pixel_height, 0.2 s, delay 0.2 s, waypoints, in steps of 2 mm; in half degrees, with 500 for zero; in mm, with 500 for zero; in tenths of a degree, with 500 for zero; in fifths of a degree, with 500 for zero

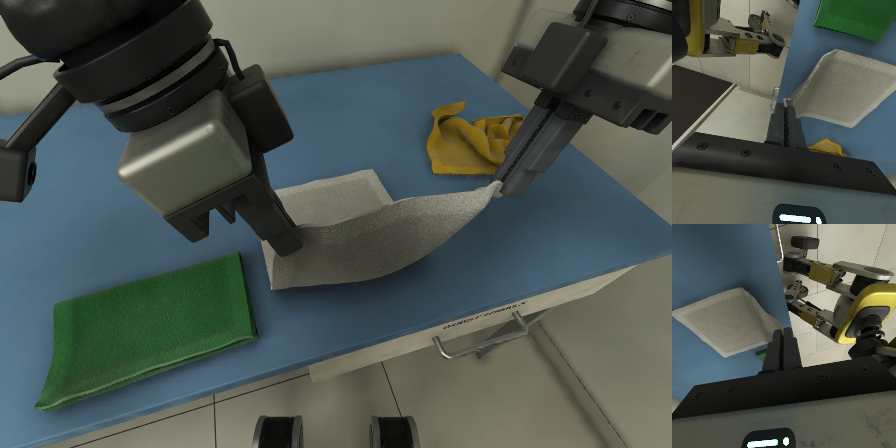R 160 194 204, -26 94 -22, 28 -14 -95, 2. L -42 195 142, 33 94 -4, -28 14 95, 3. Base. Head 0 52. Camera 1224, 0 79 62, 100 0 0

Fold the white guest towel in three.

R516213504488500497498 L291272504488500496498 B500500500 E500499
